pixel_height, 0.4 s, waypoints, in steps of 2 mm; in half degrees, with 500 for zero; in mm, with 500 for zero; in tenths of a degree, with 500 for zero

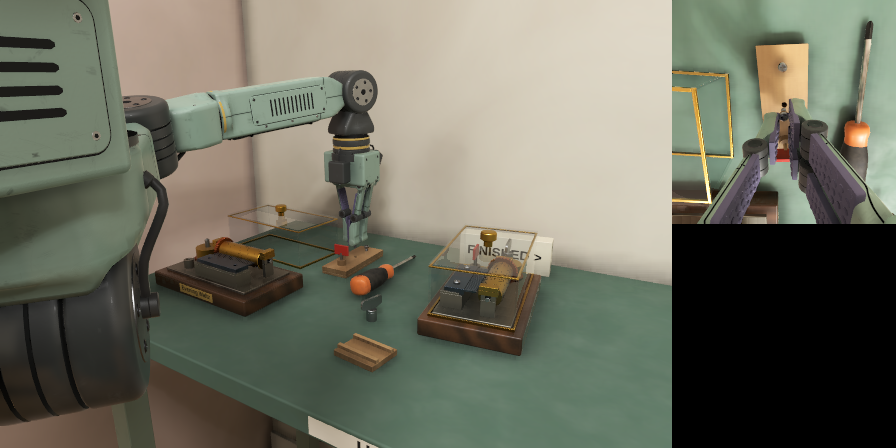R 24 262 849, 0 100 2, 80 1 -60, 8. Base. Camera 1143, -1 28 96, 100 3 0

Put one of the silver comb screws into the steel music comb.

R331208465518453492492 B500500500
